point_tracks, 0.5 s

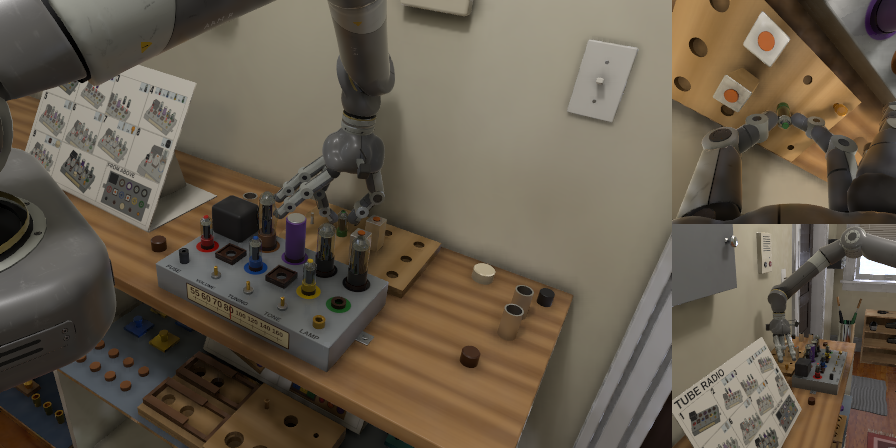R 16 -20 1075, -13 85 52, -99 -5 -15, 17, tips 0 -21 176, 30 124 157, 0 20 178, -30 124 157. Base. Camera 610, 7 -85 -52
0: (352.0, 156.1, 1.013)
1: (352.6, 213.2, 1.078)
2: (333.5, 212.1, 1.072)
3: (0.000, -0.021, 0.176)
4: (0.030, 0.124, 0.157)
5: (0.000, 0.020, 0.178)
6: (-0.030, 0.124, 0.157)
base: (0.000, 0.000, 0.000)

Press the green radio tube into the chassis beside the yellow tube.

0: (353.0, 147.1, 1.003)
1: (349.3, 205.1, 1.067)
2: (338.7, 204.4, 1.064)
3: (0.000, -0.003, 0.169)
4: (0.030, 0.110, 0.169)
5: (0.000, -0.006, 0.167)
6: (-0.030, 0.110, 0.168)
